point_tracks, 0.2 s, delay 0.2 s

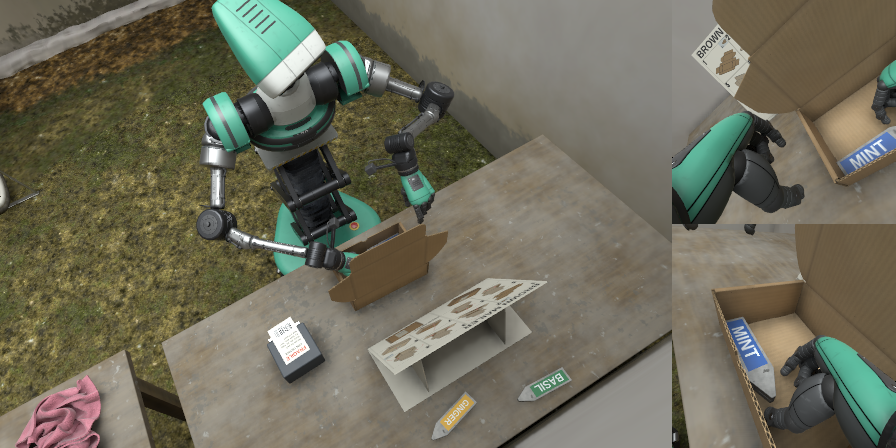R 95 123 1396, 26 13 96, 93 24 -28, 30, tips 15 14 125, 15 73 125, 7 43 74, -10 40 66, -21 39 59. L 231 -36 1313, 14 52 84, -43 -74 52, 36, tips 15 -12 124, 15 -82 126, 7 -44 74, -10 -41 66, -21 -39 60. Base. Camera 2049, -13 -53 -84
0: (357.0, 260.1, 1.281)
1: (357.5, 259.8, 1.403)
2: (372.4, 264.0, 1.389)
3: (0.015, 0.014, 0.125)
4: (0.015, 0.073, 0.125)
5: (0.007, 0.043, 0.074)
6: (-0.010, 0.040, 0.066)
7: (-0.021, 0.039, 0.059)
10: (413.2, 187.1, 1.211)
11: (407.9, 204.1, 1.327)
12: (417.8, 217.7, 1.298)
13: (0.015, -0.012, 0.124)
14: (0.015, -0.082, 0.126)
15: (0.007, -0.044, 0.074)
16: (-0.010, -0.041, 0.066)
17: (-0.021, -0.039, 0.060)
base: (0.000, 0.000, 0.000)

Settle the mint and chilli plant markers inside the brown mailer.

0: (355.3, 259.4, 1.282)
1: (354.7, 259.2, 1.405)
2: (371.4, 263.5, 1.390)
3: (0.015, 0.013, 0.124)
4: (0.015, 0.082, 0.125)
5: (0.007, 0.043, 0.073)
6: (-0.010, 0.040, 0.065)
10: (407.8, 206.2, 1.222)
11: (403.1, 221.5, 1.338)
12: (412.8, 235.4, 1.308)
